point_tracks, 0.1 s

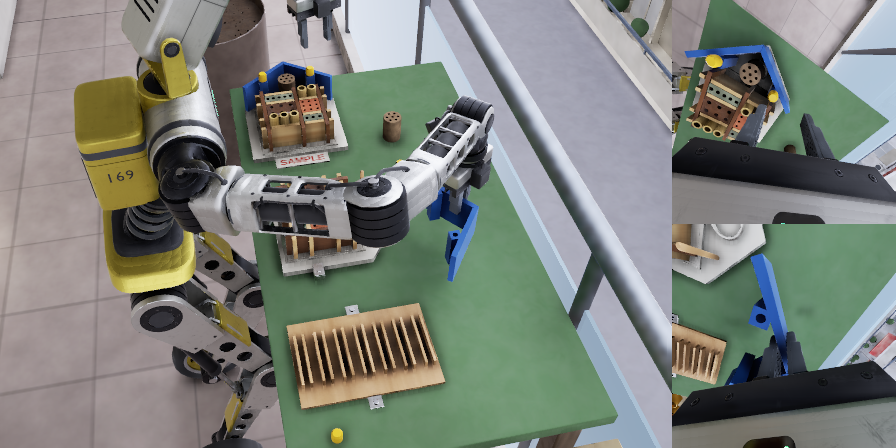R 229 -37 1361, 2 67 74, 65 -57 50, 10. L -46 -423 1654, 2 67 74, 86 -39 33, 49. Base. Camera 1112, -2 -67 -74
0: (464.6, 155.7, 1.272)
1: (452.9, 207.6, 1.353)
2: (461.9, 198.8, 1.368)
10: (312.5, -10.9, 1.565)
11: (327.9, 32.4, 1.665)
12: (301.6, 41.7, 1.642)
base: (0.000, 0.000, 0.000)

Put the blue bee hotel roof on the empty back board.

0: (438.9, 135.3, 1.284)
1: (430.4, 186.5, 1.367)
2: (436.7, 180.8, 1.377)
10: (312.4, -10.8, 1.565)
11: (327.8, 32.5, 1.666)
12: (301.5, 41.8, 1.643)
